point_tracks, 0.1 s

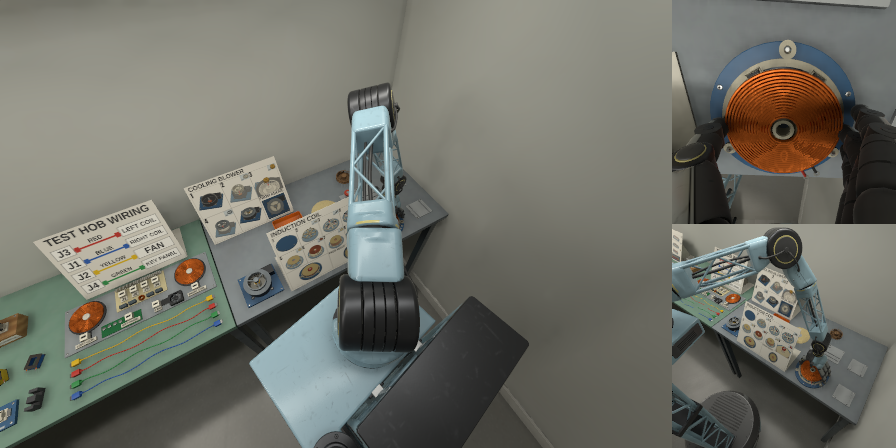R 241 -27 1354, 0 57 82, 87 -41 28, 145, tips 0 -86 177, 30 95 177, 0 83 179, -30 95 177. Base. Camera 1132, 0 -57 -82
0: (386.5, 202.4, 1.256)
1: (369.2, 224.3, 1.331)
2: (396.0, 211.1, 1.377)
3: (0.000, -0.086, 0.177)
4: (0.030, 0.095, 0.177)
5: (0.000, 0.083, 0.179)
6: (-0.030, 0.095, 0.177)
base: (0.000, 0.000, 0.000)

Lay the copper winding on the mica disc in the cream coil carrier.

0: (386.4, 203.2, 1.258)
1: (370.2, 224.4, 1.335)
2: (394.8, 212.3, 1.378)
3: (0.000, -0.082, 0.178)
4: (0.030, 0.094, 0.177)
5: (0.000, 0.078, 0.181)
6: (-0.030, 0.096, 0.176)
